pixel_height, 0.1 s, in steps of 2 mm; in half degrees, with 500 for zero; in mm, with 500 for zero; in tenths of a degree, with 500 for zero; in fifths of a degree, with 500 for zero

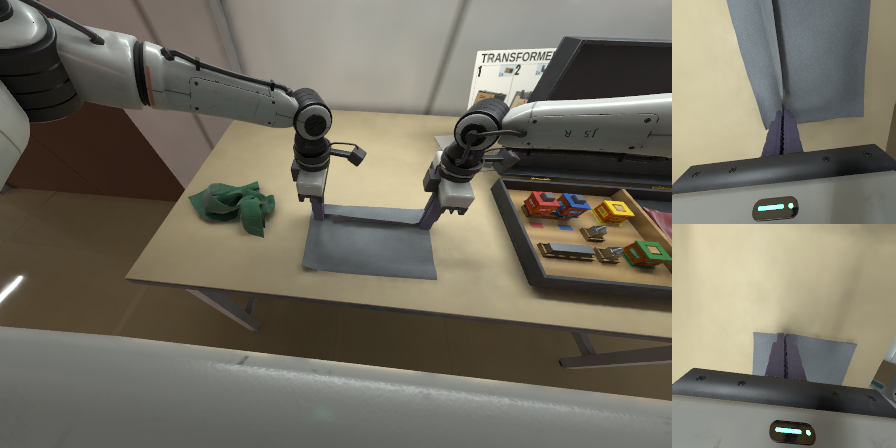R 222 450 324, -1 100 0, -10 0 -99, 2. L -42 449 351, 0 100 0, -10 0 -99, 2. Base. Head 6 54. Camera 1267, 0 81 58, 100 0 0

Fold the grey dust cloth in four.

R424222409500499499498 L318214409500499500499 B500500500
